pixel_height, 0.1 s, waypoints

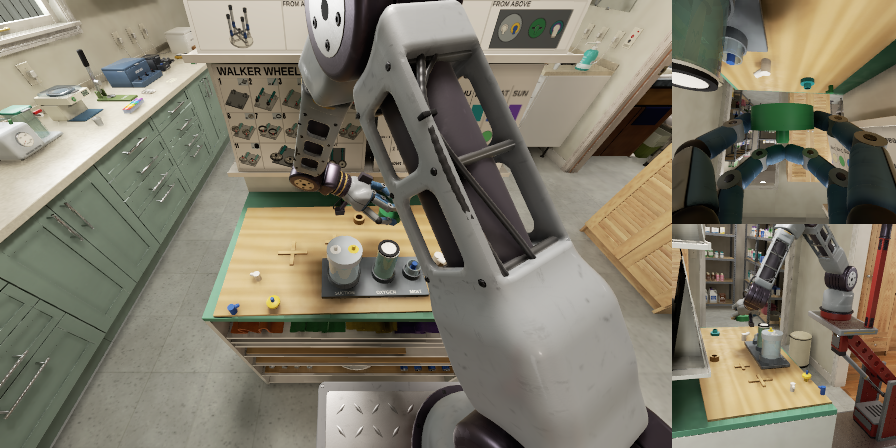R 154 459 488, 87 49 2, -5 6 100, 57, tips 18 -38 146, 18 35 146, -18 7 139, -18 -6 140. Base. Head 0 47. Camera 657, 0 73 68, 100 0 0

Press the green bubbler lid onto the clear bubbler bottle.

R392226213503562490486t500528492i500462487m500494497r500506497 E500499
